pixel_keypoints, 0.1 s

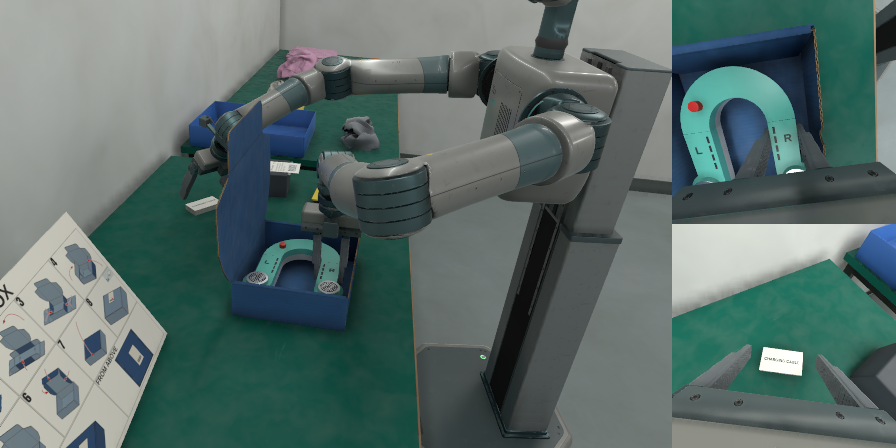R -370 -101 1463, -46 50 73, 70 -30 65, 118. L -16 114 1174, -7 87 48, 99 12 -8, 44. Base. Camera 715, 8 -87 -48

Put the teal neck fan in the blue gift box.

R381407500 L495519510504590510479584509 B500500500
